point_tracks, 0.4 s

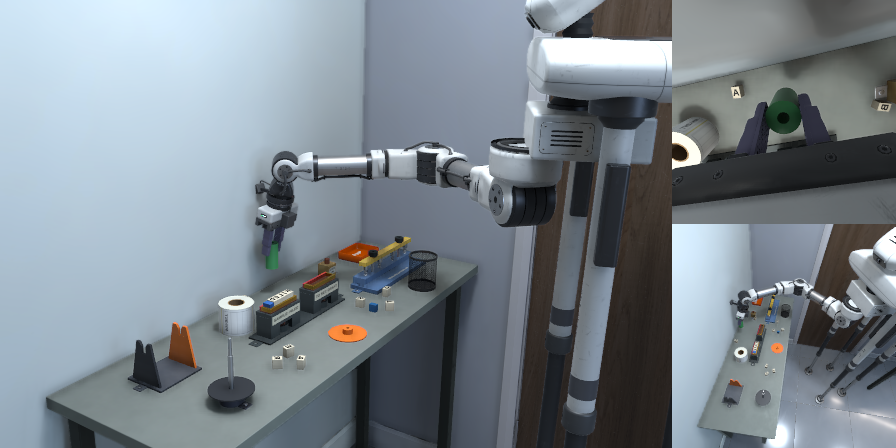R -165 63 1769, -19 90 39, 54 -24 81, 33. Base. Camera 704, 1 -96 -29
0: (277.8, 204.8, 1.722)
1: (264.0, 250.2, 1.748)
2: (276.6, 244.7, 1.791)
base: (0.000, 0.000, 0.000)

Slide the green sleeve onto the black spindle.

0: (271.6, 194.8, 1.631)
1: (258.2, 242.9, 1.658)
2: (271.2, 237.8, 1.697)
